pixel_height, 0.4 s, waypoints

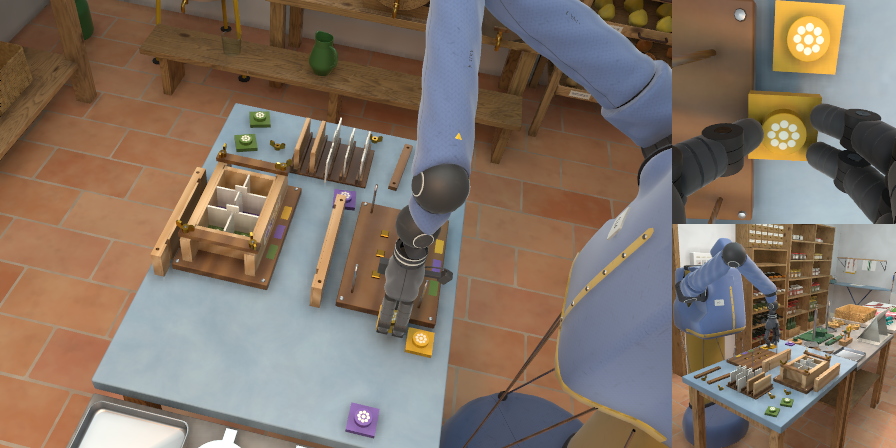R 209 1064 707, -1 100 -2, -21 -2 -98, 32, tips 0 -26 176, 15 28 178, -15 28 178. Base. Camera 1108, 7 75 66, 100 -9 0

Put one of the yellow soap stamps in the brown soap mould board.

R409246058501500499485t500508498i500494498m500493498 B500500500
